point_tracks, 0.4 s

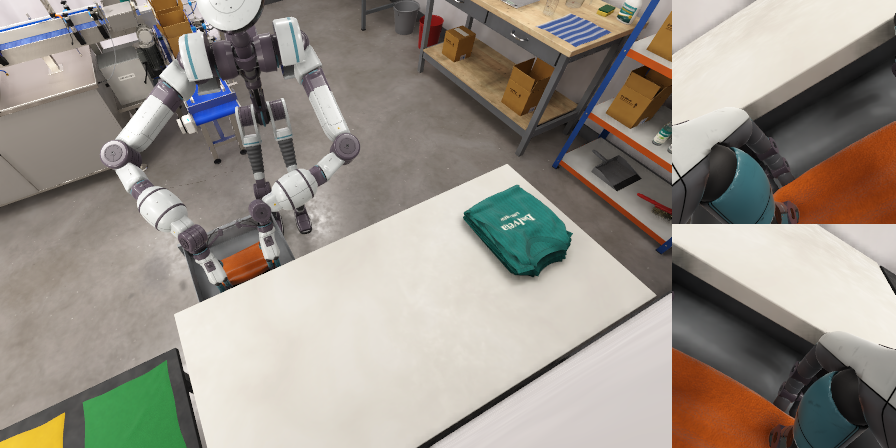R -464 245 1543, 7 51 86, 44 76 -49, 17, tips 21 39 153, 30 76 155, 6 78 154. L -281 166 1591, -3 57 82, -45 -74 50, 16, tips 21 -39 152, 30 -76 155, 6 -76 154. Base. Camera 2094, -5 -59 -81
0: (215.1, 269.6, 1.440)
1: (223.9, 277.3, 1.552)
2: (226.5, 284.6, 1.534)
3: (0.021, 0.039, 0.153)
4: (0.030, 0.076, 0.155)
5: (0.006, 0.078, 0.154)
10: (267.1, 246.9, 1.492)
11: (269.0, 257.8, 1.600)
12: (272.0, 264.4, 1.582)
13: (0.021, -0.039, 0.152)
14: (0.030, -0.076, 0.155)
15: (0.006, -0.076, 0.154)
base: (0.000, 0.000, 0.000)

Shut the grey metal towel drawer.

0: (215.1, 269.6, 1.440)
1: (223.6, 276.4, 1.554)
2: (226.8, 285.5, 1.532)
3: (0.021, 0.035, 0.153)
4: (0.030, 0.082, 0.154)
5: (0.007, 0.082, 0.154)
10: (267.1, 246.9, 1.492)
11: (268.5, 256.9, 1.602)
12: (272.4, 265.4, 1.579)
13: (0.021, -0.035, 0.154)
14: (0.029, -0.082, 0.155)
15: (0.006, -0.081, 0.155)
